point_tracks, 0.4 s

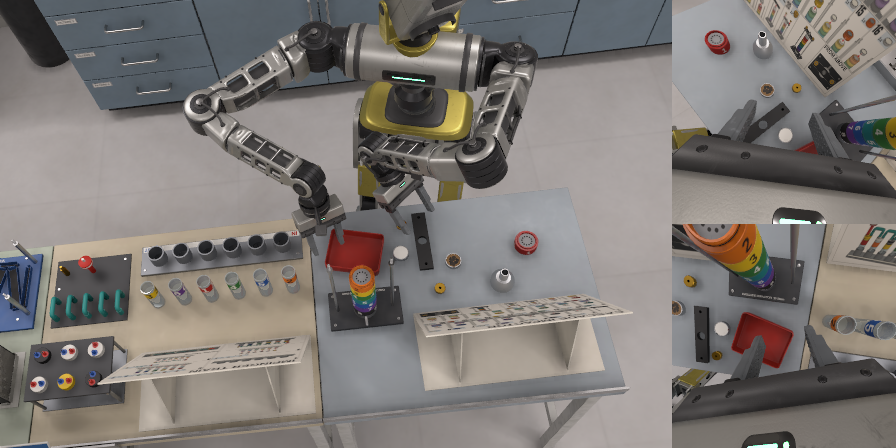R -20 48 1640, 20 69 70, -90 40 -14, 56. L 194 -14 1646, 51 75 43, -70 65 -30, 74. Base. Camera 1625, -8 -48 -88
0: (315.7, 207.7, 1.556)
1: (341.0, 236.7, 1.645)
2: (312.0, 249.8, 1.634)
10: (392.6, 178.0, 1.595)
11: (403.1, 230.0, 1.632)
12: (429.4, 204.5, 1.660)
base: (0.000, 0.000, 0.000)

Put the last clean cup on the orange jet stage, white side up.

0: (347.3, 210.6, 1.605)
1: (373.2, 234.4, 1.697)
2: (350.5, 253.8, 1.677)
10: (427.1, 183.7, 1.618)
11: (447.6, 229.5, 1.663)
12: (460.9, 198.1, 1.701)
